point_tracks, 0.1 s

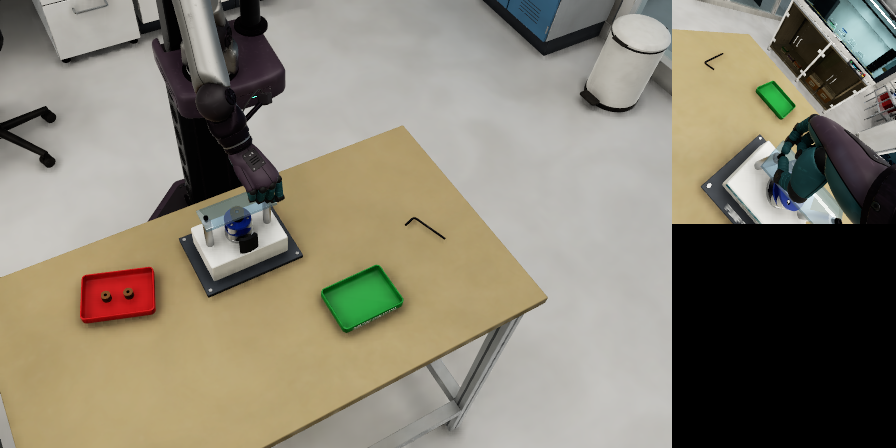R -150 -57 1405, -6 58 81, 72 58 -37, 0, tips 18 36 105, 19 55 107, 7 45 63, -10 43 56, -22 41 51. Base. Camera 1255, 5 -60 -80
0: (262.5, 158.7, 1.308)
1: (261.1, 193.6, 1.409)
2: (267.5, 199.0, 1.402)
3: (0.018, 0.036, 0.105)
4: (0.019, 0.055, 0.107)
5: (0.007, 0.045, 0.063)
6: (-0.010, 0.043, 0.056)
7: (-0.022, 0.041, 0.051)
base: (0.000, 0.000, 0.000)

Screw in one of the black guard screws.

0: (261.6, 158.2, 1.311)
1: (262.0, 192.6, 1.413)
2: (265.7, 199.3, 1.402)
3: (0.018, 0.044, 0.102)
4: (0.021, 0.046, 0.102)
7: (-0.021, 0.041, 0.052)
